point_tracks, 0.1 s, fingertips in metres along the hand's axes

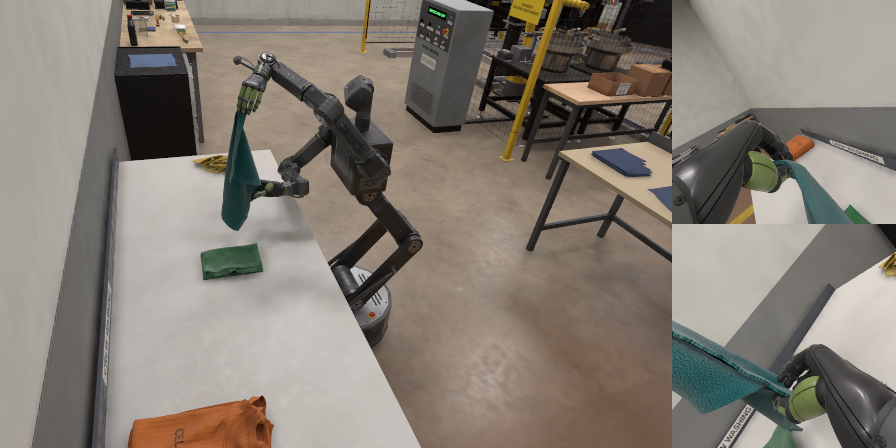R -342 -123 1844, -56 44 -70, -82 -37 42, 17, tips 15 32 124, 21 64 125, 4 63 125, -13 61 122, -28 63 109. L -327 -399 1577, -32 94 7, -4 -9 100, 0, tips 14 -43 123, 22 -58 125, 4 -58 125, -12 -52 122, -27 -54 109. Base. Camera 2001, 8 -81 -58
0: (270.3, 181.4, 1.927)
1: (254.2, 194.2, 1.836)
2: (247.4, 191.1, 1.851)
3 thumb: (0.015, 0.032, 0.124)
4 index: (0.021, 0.064, 0.125)
5 middle: (0.004, 0.063, 0.125)
6 ring: (-0.013, 0.061, 0.122)
7 little: (-0.028, 0.063, 0.109)
10: (251.5, 74.8, 1.568)
11: (241.3, 108.7, 1.587)
12: (240.3, 107.7, 1.567)
13 thumb: (0.014, -0.043, 0.123)
14 index: (0.022, -0.058, 0.125)
15 middle: (0.004, -0.058, 0.125)
16 ring: (-0.012, -0.052, 0.122)
17 little: (-0.027, -0.054, 0.109)
base: (0.000, 0.000, 0.000)

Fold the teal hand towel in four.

0: (270.9, 181.2, 1.931)
1: (254.5, 193.8, 1.840)
2: (248.3, 190.9, 1.854)
3 thumb: (0.015, 0.033, 0.124)
6 ring: (-0.013, 0.060, 0.122)
7 little: (-0.028, 0.062, 0.109)
10: (251.5, 74.7, 1.568)
11: (241.3, 108.6, 1.587)
12: (240.3, 107.7, 1.567)
13 thumb: (0.017, -0.060, 0.115)
14 index: (0.020, -0.045, 0.121)
15 middle: (0.004, -0.051, 0.122)
